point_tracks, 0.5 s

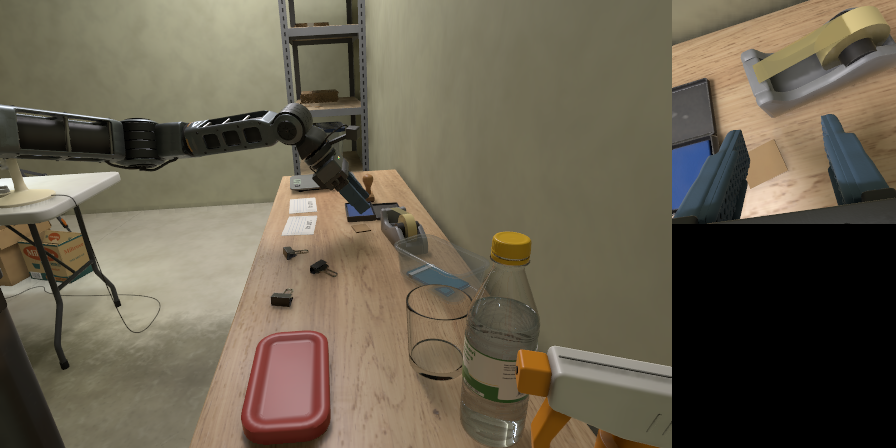R 58 -52 885, 66 69 30, -4 43 -90, 55. Camera 361, -5 -93 -36
0: (325.0, 160.0, 0.850)
1: (360.6, 193.8, 0.919)
2: (361.2, 206.4, 0.851)

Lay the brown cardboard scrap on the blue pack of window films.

0: (317.9, 180.1, 0.890)
1: (352.6, 204.4, 0.971)
2: (361.3, 214.9, 0.903)
